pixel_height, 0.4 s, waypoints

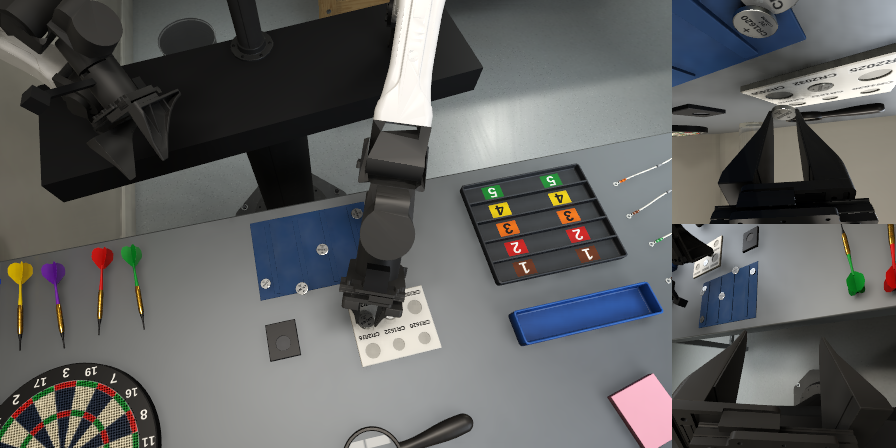R -292 518 334, 49 66 -58, -84 53 -11, 75. L 43 601 119, -13 64 -75, 99 0 -17, 24. Camera 631, 0 91 41, 100 0 0

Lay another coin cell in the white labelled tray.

L364315023499502501499
